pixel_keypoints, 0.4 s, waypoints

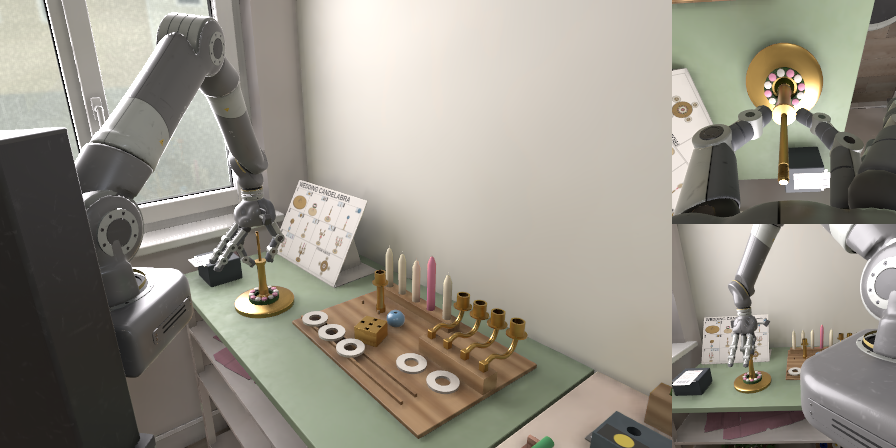R -216 94 1286, 5 94 33, -89 20 -42, 30, tips 0 -28 176, 30 124 157, 0 26 179, -30 124 157. Base. Camera 1405, -5 -94 -33

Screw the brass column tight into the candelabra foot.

R419488500429548490418548510t500511496i500493506m500480493r500493506 B500500500
